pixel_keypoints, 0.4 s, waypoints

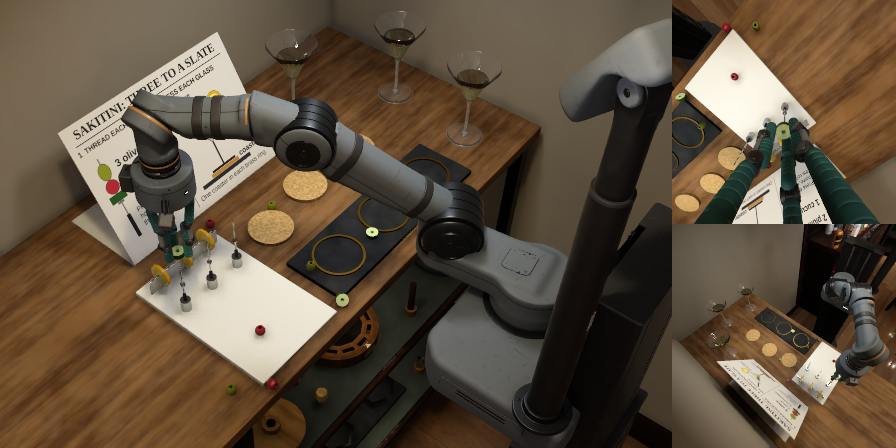R -279 44 1594, 0 69 72, -62 57 -54, 23. Camera 1369, 1 -69 -73

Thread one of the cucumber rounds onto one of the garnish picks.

R335479516350543513335560514
